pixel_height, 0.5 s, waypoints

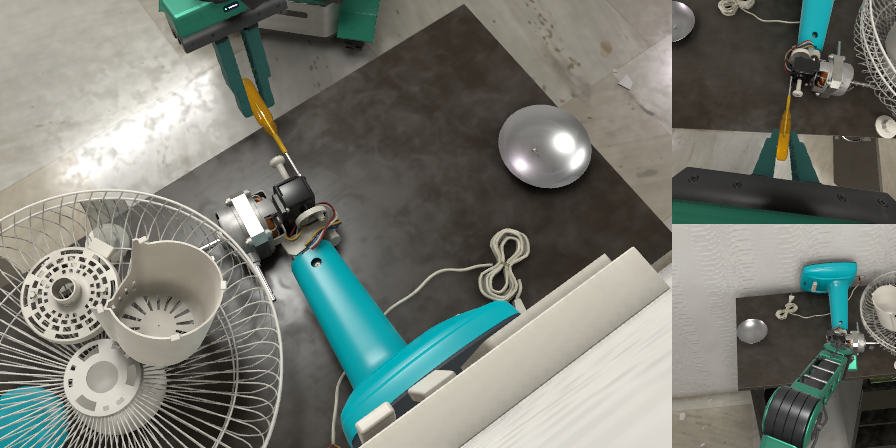R -107 845 481, 15 93 -34, -87 -4 -49, 20. Camera 901, 0 94 35, 100 0 0

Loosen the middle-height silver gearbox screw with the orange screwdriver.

R257101055459496571480
